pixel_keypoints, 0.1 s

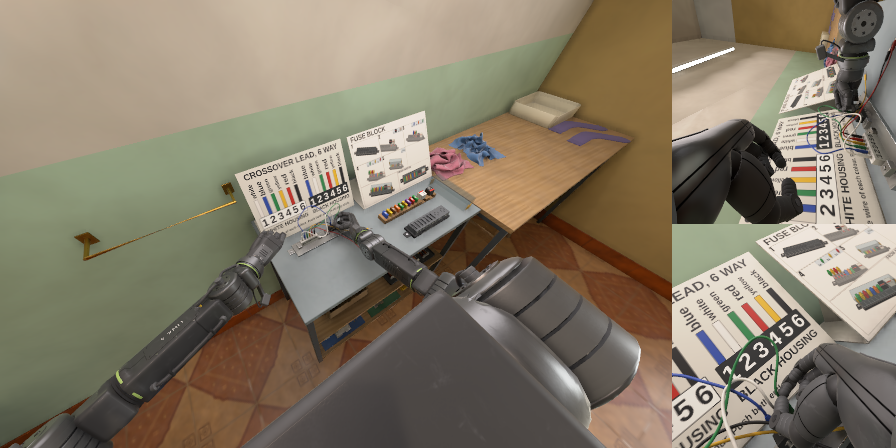R -8 -15 852, -91 -7 41, 33 -73 60, 0, tips 14 33 90, 16 43 92, 6 37 55, -8 35 49, -18 34 44. L -177 52 644, -17 -18 97, -66 75 2, 6, tips 15 -26 90, 15 -53 92, 5 -37 62, -8 -34 56, -18 -33 49. Base. Head -34 50. Camera 700, 0 -64 -77

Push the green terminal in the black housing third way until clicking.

R527497506496497506498492506t501505498i501496498m500500501r500500501l500500501 L433544503434531502442518502t500500500i500500500m500500500r500500500l501500499 B500500500 E501500
